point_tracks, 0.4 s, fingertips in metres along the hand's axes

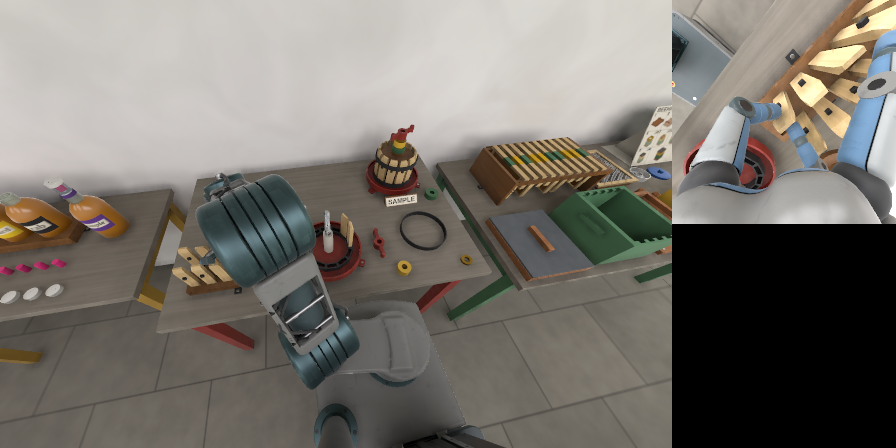R -265 109 690, -12 60 79, -18 -80 58, 17, tips 0 -18 157, 124 0 138, 0 18 157, -124 0 138. Base. Head -12 54. Camera 761, 0 -59 -81
0: (240.4, 236.8, 0.595)
1: (248.6, 263.7, 0.679)
2: (249.2, 253.0, 0.700)
3 thumb: (0.000, -0.018, 0.157)
4 index: (0.124, 0.000, 0.138)
5 middle: (0.000, 0.018, 0.157)
6 ring: (-0.124, 0.000, 0.138)
base: (0.000, 0.000, 0.000)
head: (-0.209, 0.942)

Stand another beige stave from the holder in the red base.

0: (241.1, 237.9, 0.599)
1: (249.2, 262.0, 0.688)
2: (249.5, 256.2, 0.699)
3 thumb: (0.000, -0.012, 0.157)
4 index: (0.123, 0.000, 0.139)
5 middle: (0.000, 0.011, 0.157)
base: (0.000, 0.000, 0.001)
